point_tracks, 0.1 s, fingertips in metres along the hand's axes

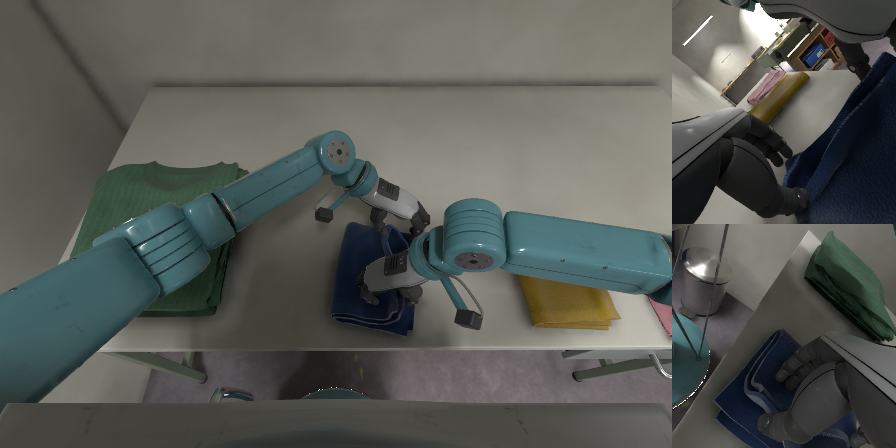R 97 130 545, 20 56 80, -96 -6 28, 42, tips 15 19 124, 21 75 126, 4 76 125. L 124 16 621, 20 56 80, -96 -5 28, 40, tips 15 -20 125, 21 -75 126, 4 -75 126. Base. Head 0 57. Camera 1376, 0 -54 -84
0: (385.6, 266.6, 0.449)
1: (408.5, 299.8, 0.537)
2: (372.7, 295.4, 0.554)
3 thumb: (0.015, 0.019, 0.124)
4 index: (0.021, 0.075, 0.126)
5 middle: (0.004, 0.076, 0.125)
10: (394.5, 192.3, 0.525)
11: (382.3, 230.1, 0.629)
12: (412.8, 231.9, 0.613)
13 thumb: (0.015, -0.020, 0.125)
14 index: (0.021, -0.075, 0.126)
15 middle: (0.004, -0.075, 0.126)
base: (0.000, 0.000, 0.000)
head: (0.000, 0.998)

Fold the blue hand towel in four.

0: (385.5, 266.7, 0.449)
1: (409.2, 300.0, 0.537)
2: (372.2, 295.5, 0.554)
3 thumb: (0.015, 0.017, 0.124)
4 index: (0.021, 0.076, 0.125)
5 middle: (0.004, 0.077, 0.125)
10: (394.4, 192.2, 0.525)
11: (381.3, 230.0, 0.630)
12: (413.7, 231.8, 0.612)
13 thumb: (0.015, -0.018, 0.125)
15 middle: (0.004, -0.075, 0.125)
